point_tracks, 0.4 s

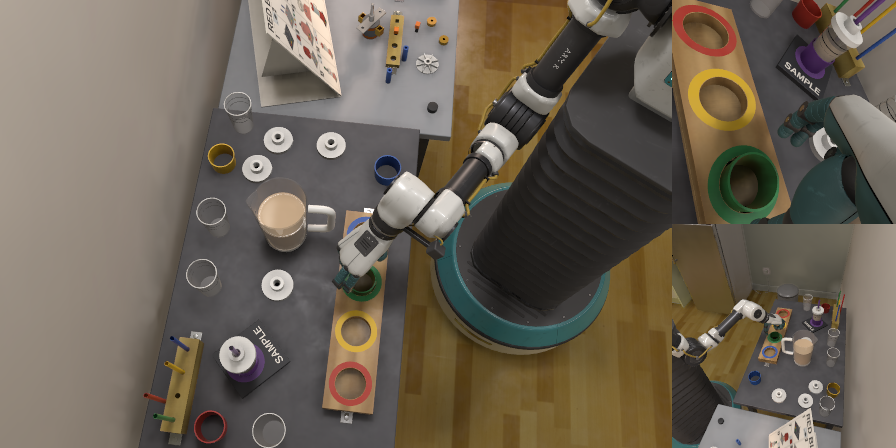R 54 95 1224, 0 35 94, -76 60 -22, 76, tips 15 1 124, 24 92 125, 7 93 126, -10 40 66, -22 39 59. Base. Camera 1275, 0 -36 -93
0: (364.6, 252.2, 1.111)
1: (379.8, 255.4, 1.234)
2: (343.6, 285.2, 1.213)
3: (0.015, 0.001, 0.124)
4: (0.024, 0.092, 0.125)
5: (0.007, 0.093, 0.126)
6: (-0.010, 0.040, 0.066)
7: (-0.022, 0.039, 0.059)
base: (0.000, 0.000, 0.000)

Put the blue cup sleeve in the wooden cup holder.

0: (375.6, 211.9, 1.115)
1: (390.4, 220.1, 1.237)
2: (353.0, 247.4, 1.217)
3: (0.015, 0.002, 0.124)
4: (0.024, 0.093, 0.125)
6: (-0.010, 0.040, 0.065)
7: (-0.021, 0.039, 0.059)
